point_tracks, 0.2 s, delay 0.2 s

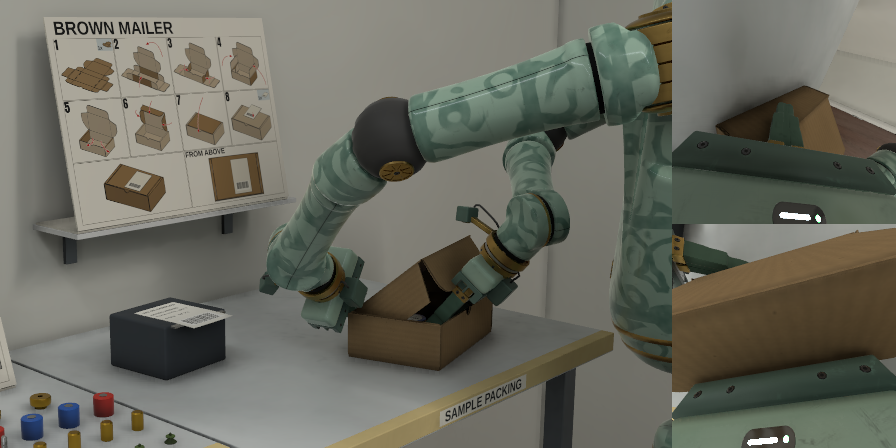R 159 137 1598, -58 69 44, 46 -17 87, 71. L 37 134 1609, 43 44 79, 31 -89 33, 0. Base. Camera 1280, 1 -98 -19
0: (495.8, 261.4, 1.546)
1: (431.5, 323.9, 1.559)
2: (454.4, 309.1, 1.638)
10: (324.3, 281.1, 1.514)
11: (361.8, 306.9, 1.612)
12: (357.7, 319.4, 1.606)
base: (0.000, 0.000, 0.000)

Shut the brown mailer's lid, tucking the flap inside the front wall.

0: (493.3, 264.2, 1.548)
1: (429.3, 326.8, 1.561)
2: (452.4, 311.8, 1.640)
10: (324.4, 281.2, 1.514)
11: (361.9, 307.1, 1.612)
12: (357.8, 319.5, 1.606)
